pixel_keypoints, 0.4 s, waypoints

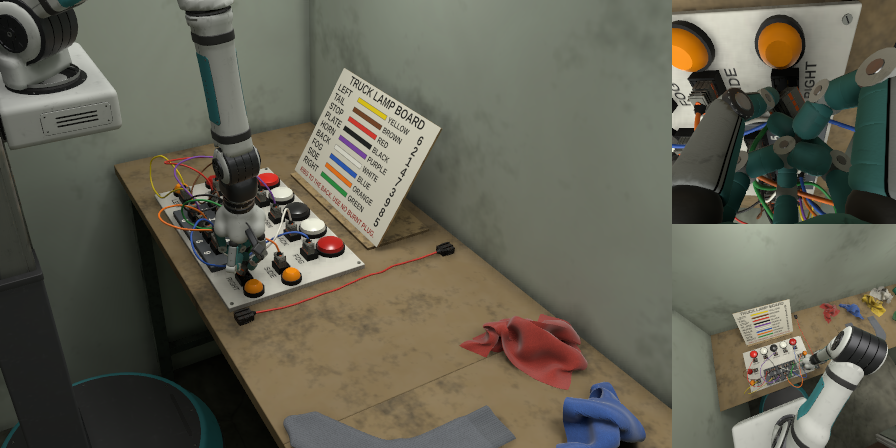R -192 72 1426, -5 73 68, -88 -36 32, 15, tips 0 -21 151, 25 -10 108, -3 -7 132, -7 17 145, 20 6 93. Base. Camera 894, 1 -84 -54

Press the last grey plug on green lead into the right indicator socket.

R396486495409551498401547496t500519490i500500501m500501501r506481489l499500501 B500500500
